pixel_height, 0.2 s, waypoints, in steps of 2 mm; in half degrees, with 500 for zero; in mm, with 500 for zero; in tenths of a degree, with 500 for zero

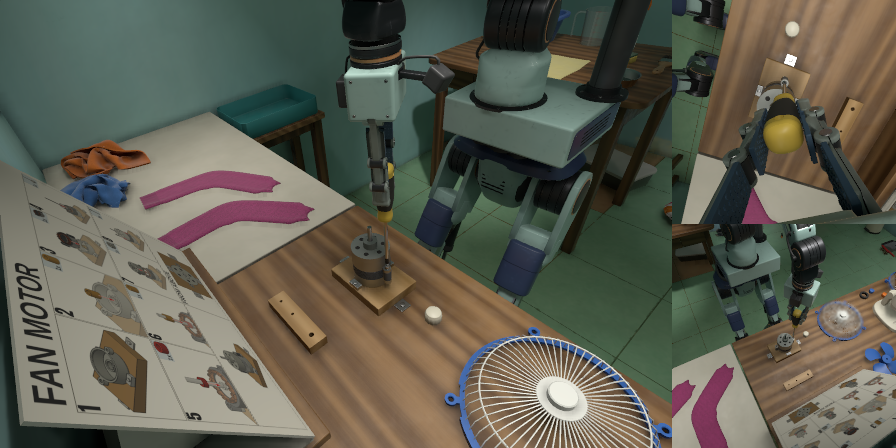R 41 327 492, 3 100 -1, -28 0 -96, 31. Base. Camera 1338, -6 63 78, 100 10 0

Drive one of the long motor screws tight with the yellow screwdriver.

R383185506500443501490 B500500500
